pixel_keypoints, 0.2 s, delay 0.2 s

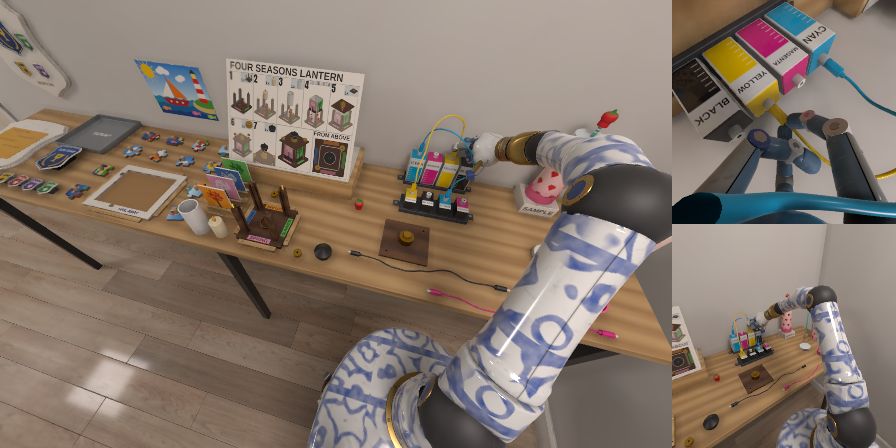R 378 -226 779, -31 -25 92, -29 -90 -34, 17, tips 0 29 102, 9 7 143, -8 6 144. Base. Camera 629, 0 -61 -79

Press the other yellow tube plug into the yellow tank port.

R655383497621390494620381502t500500500i487494493m512495493 B500500500
